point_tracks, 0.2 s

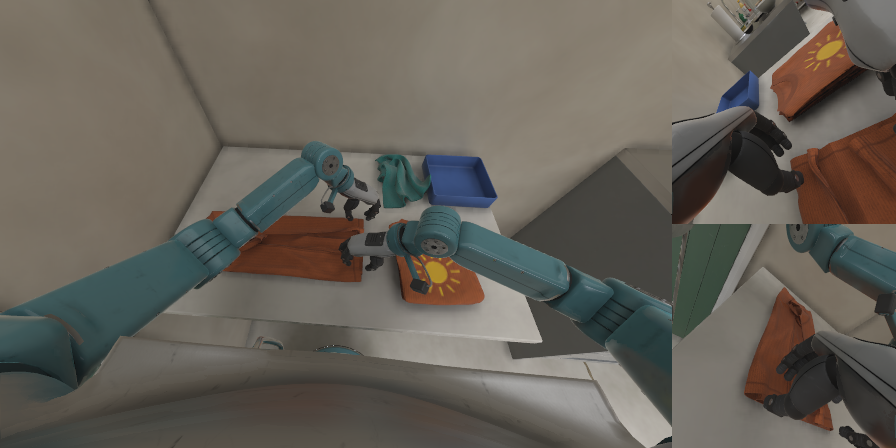R 57 97 550, -7 54 84, -94 -32 13, 34, tips 15 22 125, 21 71 126, 4 71 125. L 66 -21 628, -5 56 82, -98 12 -15, 34, tips 15 -23 124, 21 -72 125, 4 -72 125. Base. Head 5 56. Camera 1403, 0 -56 -83
0: (367.1, 239.1, 0.449)
1: (368.6, 266.4, 0.546)
2: (347.6, 259.0, 0.554)
3: (0.015, 0.022, 0.125)
4: (0.021, 0.071, 0.126)
5: (0.004, 0.071, 0.125)
10: (365.5, 185.4, 0.530)
11: (349.2, 216.6, 0.624)
12: (367.7, 214.3, 0.632)
13: (0.015, -0.023, 0.124)
14: (0.021, -0.072, 0.125)
15: (0.004, -0.072, 0.125)
base: (0.000, 0.000, 0.000)
head: (0.080, 0.980)

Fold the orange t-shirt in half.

0: (366.5, 242.6, 0.463)
1: (367.1, 268.3, 0.560)
2: (346.6, 260.8, 0.567)
10: (366.3, 190.0, 0.542)
11: (350.1, 219.8, 0.637)
12: (368.1, 217.6, 0.645)
head: (0.079, 0.980)
